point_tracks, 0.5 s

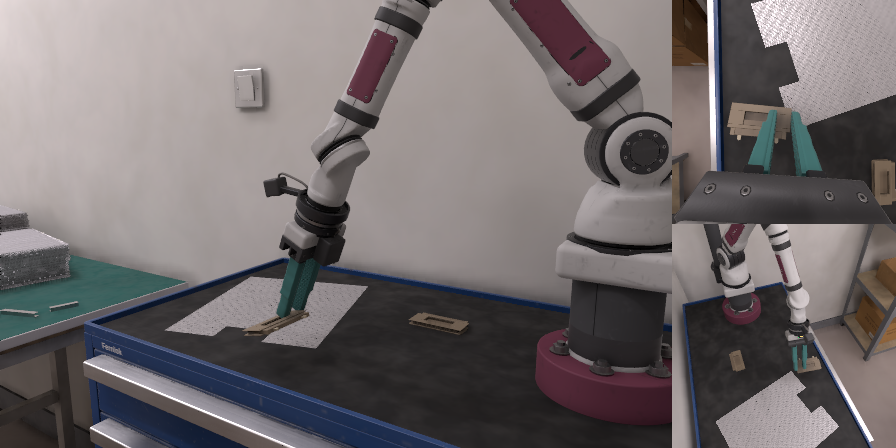R -62 116 796, -28 85 45, 65 -19 74, 20. Camera 331, -1 -98 -19
0: (313.1, 233.9, 0.742)
1: (281.0, 309.1, 0.782)
2: (300.8, 300.9, 0.811)

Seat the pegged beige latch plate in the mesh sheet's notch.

0: (292.1, 240.0, 0.732)
1: (271.6, 306.1, 0.798)
2: (290.8, 301.5, 0.812)
